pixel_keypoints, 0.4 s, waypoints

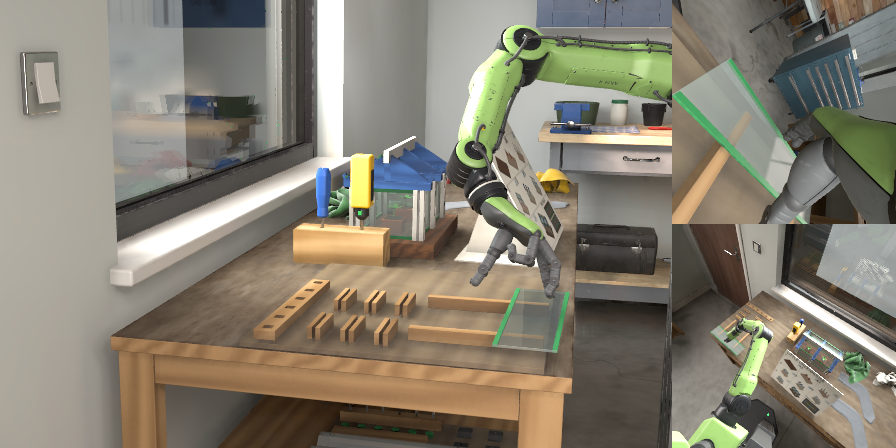R 282 96 1476, -22 93 -30, 93 12 -34, 96, tips 15 -12 123, 24 106 124, 7 106 125, -10 40 66. Base. Camera 451, 0 -98 -19

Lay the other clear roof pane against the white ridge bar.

R710486489664586493737601496i500500500m500499500r500500500 B500500500
